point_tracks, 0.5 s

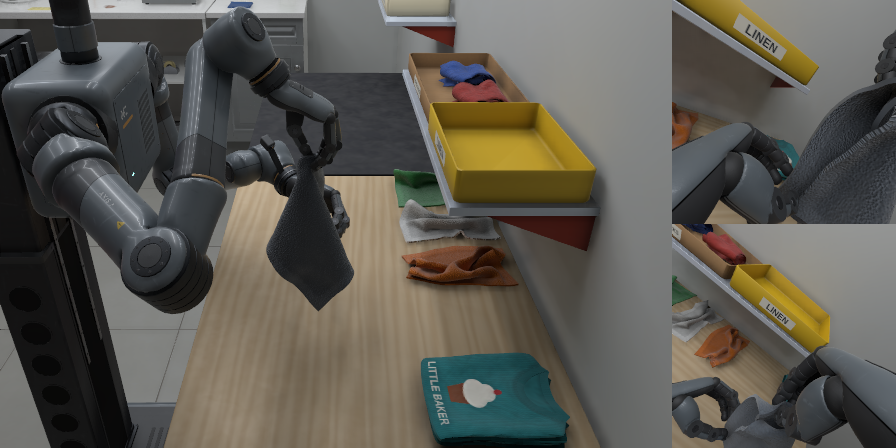R -38 -111 997, 0 86 51, 100 -1 2, 0, tips 15 43 121, 24 56 124, 6 58 125, -13 51 121. L -30 11 1101, -1 77 -64, -100 -1 0, 17, tips 18 -33 122, 25 -66 124, 6 -67 124, -14 -65 121. Base. Camera 782, 0 -86 -51
0: (310.1, 83.3, 0.936)
1: (305.6, 155.1, 0.997)
2: (317.8, 155.0, 0.997)
3: (0.015, 0.043, 0.121)
4: (0.024, 0.056, 0.124)
5: (0.006, 0.058, 0.125)
6: (-0.013, 0.051, 0.121)
10: (319.9, 180.6, 1.178)
11: (308.0, 228.9, 1.101)
12: (328.6, 229.2, 1.101)
13: (0.018, -0.033, 0.122)
14: (0.025, -0.066, 0.124)
15: (0.006, -0.067, 0.124)
16: (-0.014, -0.065, 0.121)
base: (0.000, 0.000, 0.000)

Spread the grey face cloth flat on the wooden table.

0: (310.1, 83.1, 0.936)
1: (305.5, 154.9, 0.997)
2: (317.8, 154.8, 0.998)
3: (0.022, 0.074, 0.104)
4: (0.023, 0.036, 0.115)
5: (0.006, 0.045, 0.119)
6: (-0.013, 0.052, 0.121)
10: (316.9, 180.7, 1.178)
11: (307.4, 229.1, 1.101)
12: (322.7, 229.2, 1.101)
13: (0.017, -0.036, 0.124)
14: (0.024, -0.059, 0.125)
15: (0.006, -0.058, 0.125)
16: (-0.014, -0.058, 0.121)
